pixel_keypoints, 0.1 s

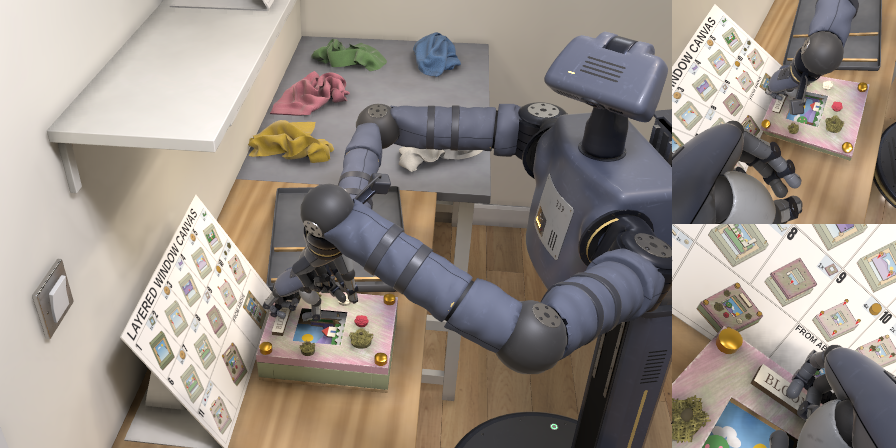R -83 192 1595, 2 82 57, -99 -7 13, 19, tips 17 23 106, 17 71 107, 6 44 74, -10 40 66, -21 39 60. L 18 108 1250, 39 79 46, 55 20 -81, 4, tips 15 -37 125, 24 -56 125, 6 -56 125, -10 -40 67, -22 -39 60. Base. Camera 1165, -2 -81 -59

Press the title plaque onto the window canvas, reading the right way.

R455576503467647503448644503t500500500i500500500m500500499r500500499l500500500 L480511500514603502507598499t500500500i500500500m500500500r500500500l500500500 B500500500
